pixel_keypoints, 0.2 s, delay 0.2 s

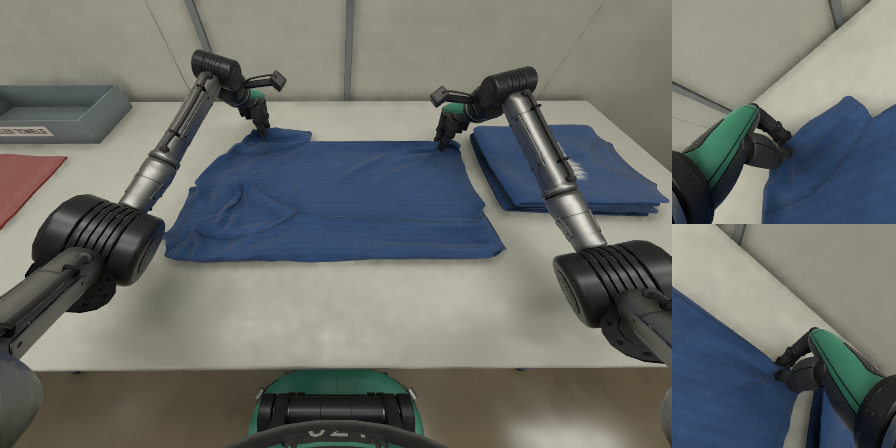R 276 -211 622, 0 55 83, 1 -83 55, 0, tips 14 38 125, 25 48 125, 7 51 126, -10 41 57, -21 40 51. L -198 -254 644, 0 55 84, 0 84 -55, 0, tips 15 -37 125, 24 -52 126, 7 -51 126, -10 -41 57, -22 -42 51. Base. Head 0 43. Camera 1212, 0 -57 -82

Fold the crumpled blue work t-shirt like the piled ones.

R629307457607379471605371470t508546473i491478488m497479486r500501499l500501500 L406279419421356438422348438t507455473i493524488m497520486r499498499l500500500 B500500500 E499500
